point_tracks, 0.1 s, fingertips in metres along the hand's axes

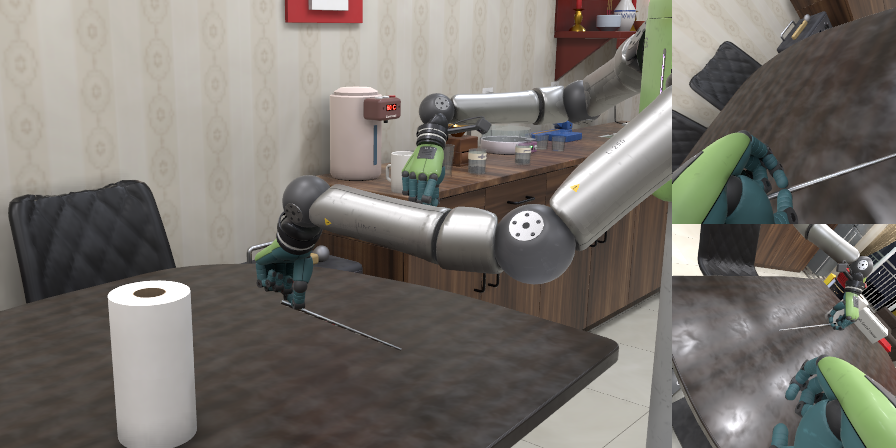R 190 -22 1630, 0 97 22, -33 21 -92, 16, tips 17 25 106, 17 69 107, 6 43 74, -10 40 66, -21 39 59. L -70 134 1284, -3 97 22, 37 22 -90, 0, tips 17 -36 107, 19 -53 108, 6 -44 70, -10 -41 62, -21 -40 56. Camera 522, 0 -97 -23
0: (430.9, 152.6, 1.603)
1: (431.4, 210.1, 1.646)
2: (427.5, 213.7, 1.614)
3 thumb: (0.017, 0.025, 0.106)
4 index: (0.017, 0.069, 0.107)
5 middle: (0.006, 0.043, 0.074)
6 ring: (-0.010, 0.040, 0.066)
7 little: (-0.021, 0.039, 0.059)
10: (292.5, 234.1, 1.257)
11: (293.1, 309.6, 1.275)
12: (289.1, 305.6, 1.293)
13 thumb: (0.017, -0.036, 0.107)
14 index: (0.019, -0.053, 0.108)
15 middle: (0.006, -0.044, 0.070)
16 ring: (-0.010, -0.041, 0.062)
17 little: (-0.021, -0.040, 0.056)

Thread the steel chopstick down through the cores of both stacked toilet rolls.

0: (430.9, 152.6, 1.603)
1: (431.4, 210.1, 1.646)
2: (427.5, 213.6, 1.613)
3 thumb: (0.017, 0.025, 0.107)
4 index: (0.017, 0.068, 0.107)
6 ring: (-0.010, 0.040, 0.065)
10: (298.4, 213.0, 1.252)
11: (290.8, 289.3, 1.265)
12: (286.7, 285.7, 1.283)
13 thumb: (0.017, -0.038, 0.106)
14 index: (0.019, -0.051, 0.107)
